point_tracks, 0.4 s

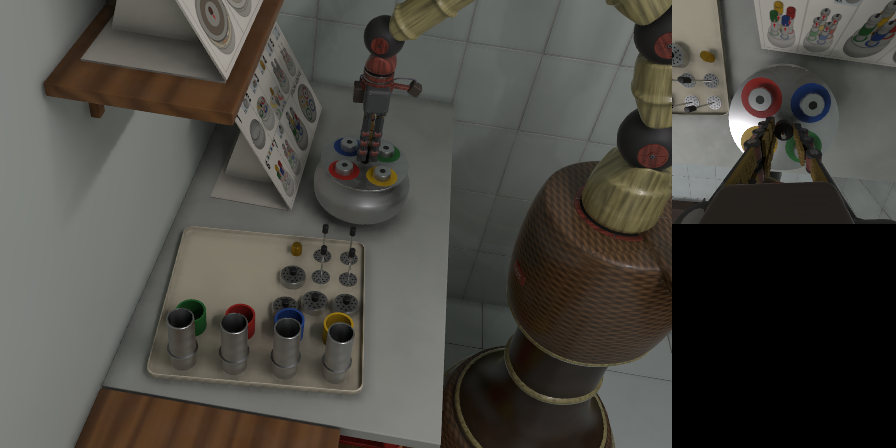R 70 -170 1639, -9 72 69, -1 -70 72, 28. Camera 1168, 9 -72 -69
0: (373.3, 102.0, 1.556)
1: (366.9, 153.5, 1.622)
2: (366.0, 140.0, 1.656)

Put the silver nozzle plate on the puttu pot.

0: (372.9, 103.1, 1.558)
1: (366.7, 156.1, 1.620)
2: (365.6, 139.5, 1.662)
